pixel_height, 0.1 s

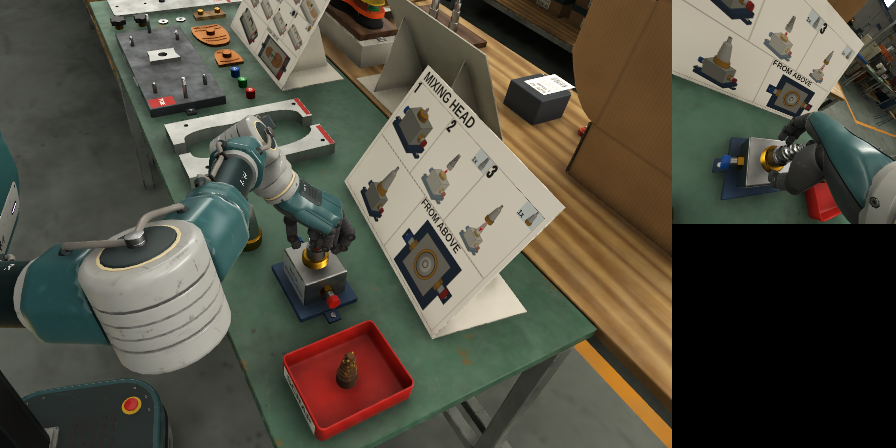R 12 614 582, 0 100 0, 100 0 1, 49, tips 15 15 124, 24 78 125, 6 79 125, -10 41 65, -21 39 58. Camera 723, 5 70 71, 100 -7 0

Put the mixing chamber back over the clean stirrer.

R316232133500495501501t500500500i500501500m500500500r500500501l500499501
